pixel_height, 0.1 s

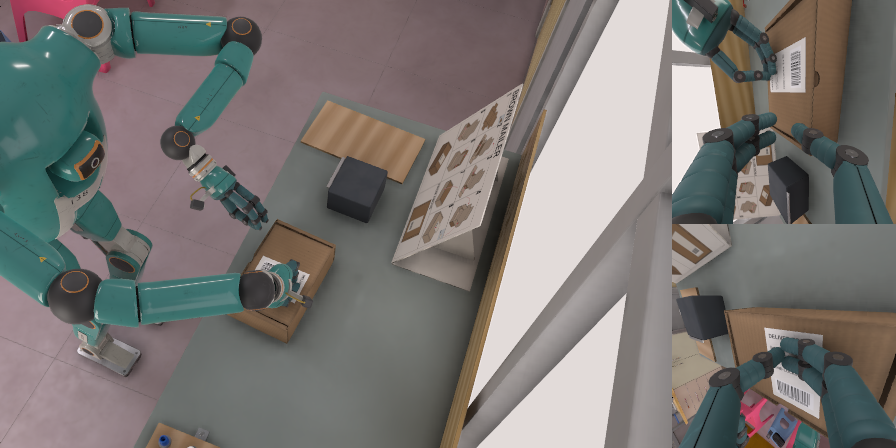R -21 1266 648, 26 82 50, -33 57 -75, 0, tips 0 -8 144, 12 4 145, -12 4 145. L -103 1225 773, 70 53 -47, -45 85 29, 16, tips 0 17 145, 12 -16 147, -12 -16 147. Base. Camera 1358, 5 84 53, 100 -6 0

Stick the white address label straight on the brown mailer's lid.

R283275105501500500500t500505498i500497499m500497499 L257215137500503500501t500500500i500500500m500499500 B500500500
